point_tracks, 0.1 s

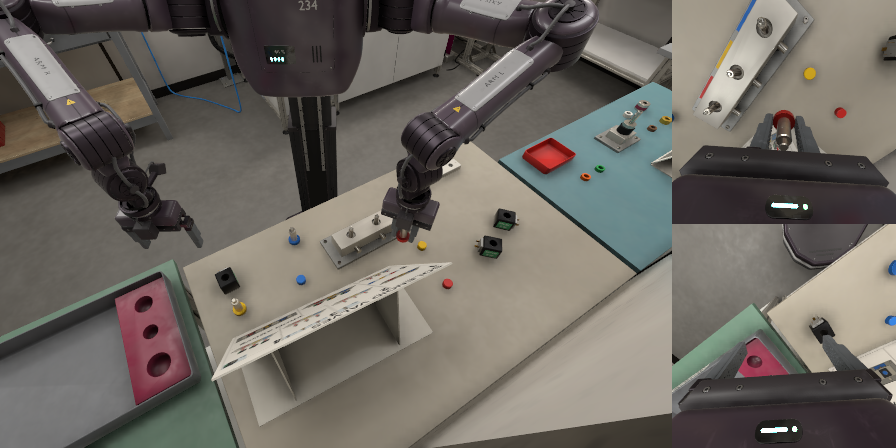R -368 41 739, 2 58 81, 100 -2 -1, 110. L 160 23 782, 3 59 81, 91 33 -27, 31. Base. Camera 1620, -2 -58 -81
0: (144.7, 207.9, 0.642)
1: (142.3, 241.6, 0.740)
2: (199.8, 240.5, 0.739)
10: (410.5, 200.4, 0.685)
11: (413.0, 236.5, 0.775)
12: (392.4, 229.2, 0.789)
base: (0.000, 0.000, 0.000)

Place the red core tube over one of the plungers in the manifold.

0: (144.3, 208.0, 0.642)
1: (142.0, 241.8, 0.740)
2: (199.5, 240.6, 0.738)
10: (382.4, 192.2, 0.696)
11: (381.9, 226.5, 0.790)
12: (374.1, 223.8, 0.796)
